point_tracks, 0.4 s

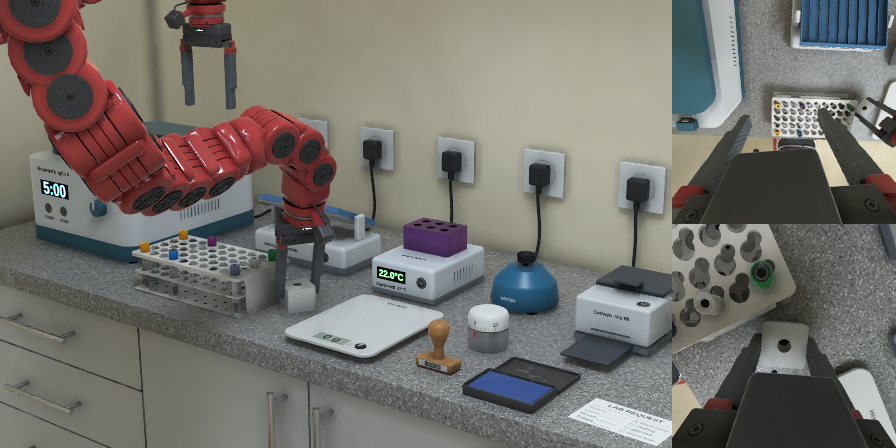R -64 108 1876, -8 86 50, 93 -11 34, 49. L -227 -223 2020, 1 96 27, 86 13 -49, 80. Camera 1570, -2 -96 -28
0: (301.5, 225.5, 1.816)
1: (276.9, 289.9, 1.864)
2: (316.1, 284.6, 1.888)
10: (206.0, 32.4, 1.987)
11: (231.8, 101.5, 1.996)
12: (187.0, 97.5, 2.045)

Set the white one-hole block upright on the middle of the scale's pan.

0: (316.4, 202.0, 1.779)
1: (296.0, 266.8, 1.834)
2: (331.4, 264.0, 1.846)
10: (206.1, 32.3, 1.987)
11: (231.8, 101.4, 1.996)
12: (187.0, 97.4, 2.045)
